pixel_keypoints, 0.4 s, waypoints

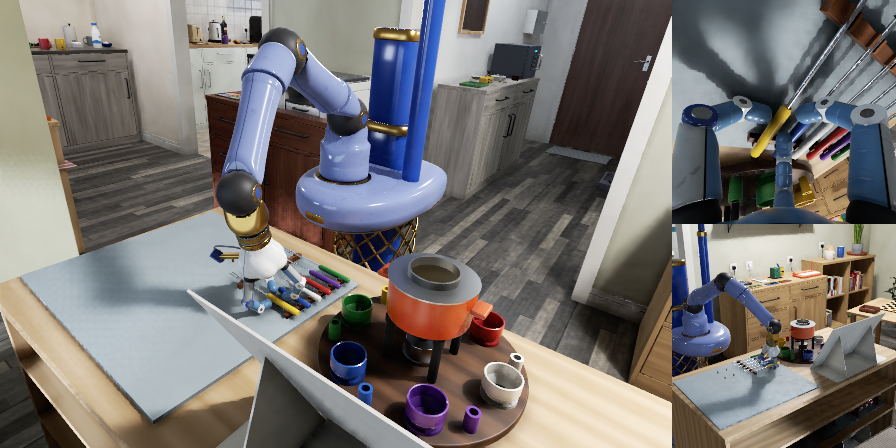R -119 149 853, 17 79 58, 64 -54 55, 28, tips 0 -22 133, 19 11 133, -19 11 133. Base. Camera 531, 6 -90 -44

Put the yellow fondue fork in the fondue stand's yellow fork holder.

R424543502433619505447600499t500505500i495498500m504498500 B500500500
